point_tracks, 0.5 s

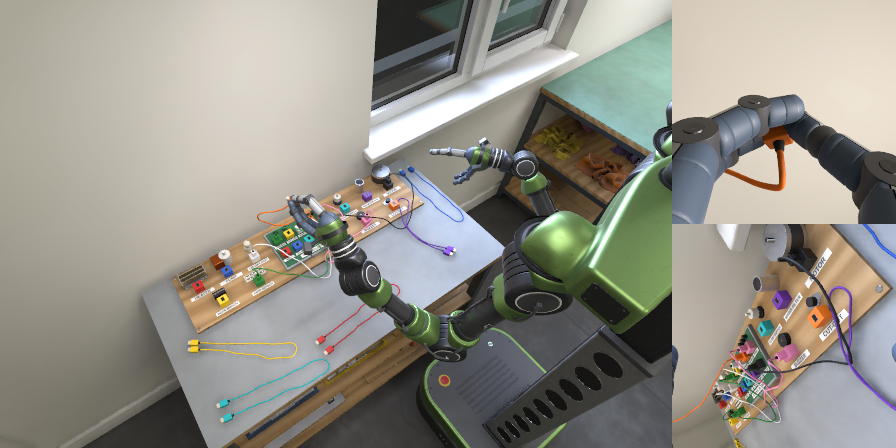R 361 -189 1357, -68 11 72, 65 53 54, 126, tips 0 -75 146, 12 74 146, -12 74 146. L -96 -50 987, -73 -58 36, 16 -67 -73, 0, tips 0 8 145, 12 3 142, -12 -16 147. Base. Camera 1995, -2 -61 -79
0: (479.8, 157.0, 1.270)
1: (433.8, 151.1, 1.317)
2: (456.6, 178.4, 1.396)
3: (0.000, -0.075, 0.146)
4: (0.012, 0.074, 0.146)
5: (-0.012, 0.074, 0.146)
10: (331.2, 231.5, 0.944)
11: (294.9, 199.0, 0.980)
12: (294.1, 204.9, 0.995)
13: (0.000, 0.008, 0.145)
14: (0.012, 0.003, 0.142)
15: (-0.012, -0.016, 0.147)
base: (0.000, 0.000, 0.000)

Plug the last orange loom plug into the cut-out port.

3: (0.000, -0.075, 0.145)
10: (331.2, 231.5, 0.943)
11: (294.9, 199.0, 0.980)
12: (294.1, 204.9, 0.994)
13: (0.000, -0.005, 0.139)
14: (0.012, 0.006, 0.140)
15: (-0.012, 0.007, 0.136)
